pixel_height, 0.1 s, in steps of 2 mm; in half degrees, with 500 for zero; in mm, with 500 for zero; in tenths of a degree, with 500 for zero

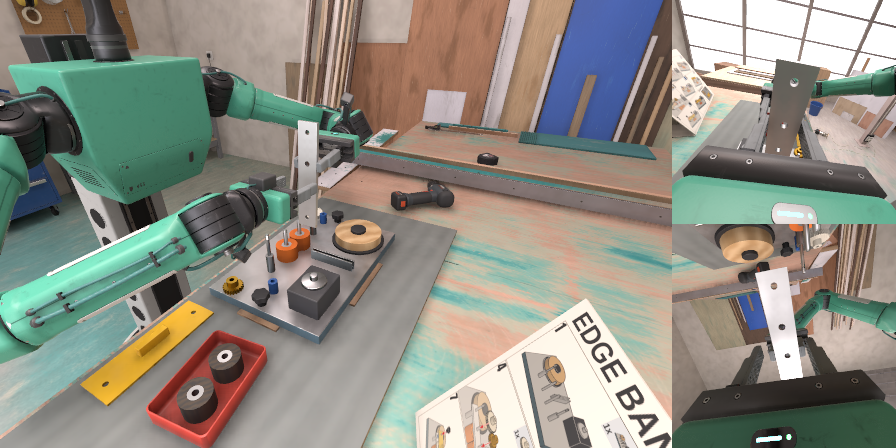R -79 264 591, 48 10 87, -88 0 48, 63. L -55 236 638, -48 11 -87, -87 0 49, 44. Base. Camera 1317, 0 51 86, 100 1 0

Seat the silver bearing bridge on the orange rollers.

R296184527 L309162541500500500490 B500500500
